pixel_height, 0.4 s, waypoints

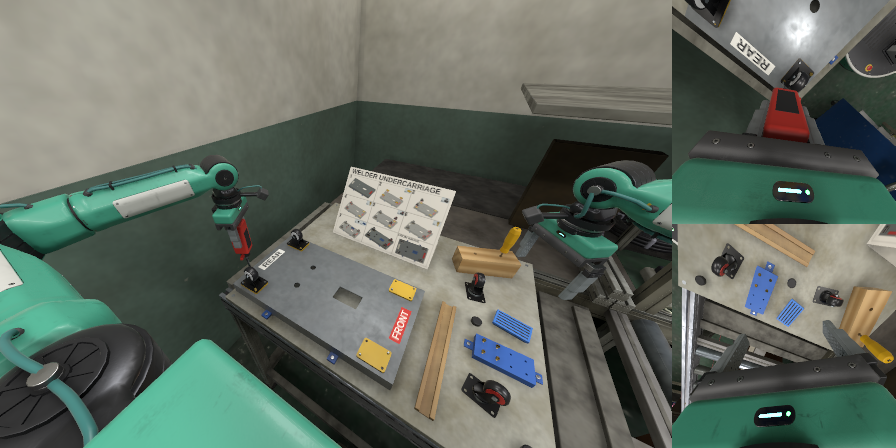R 454 377 334, 1 100 0, -8 0 100, 110. L -284 429 509, -1 100 1, -2 1 -100, 42. Base. Camera 641, 0 60 80, 100 0 0

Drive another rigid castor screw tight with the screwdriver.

R542270264500500501500 L240240203500500500490 B500500500
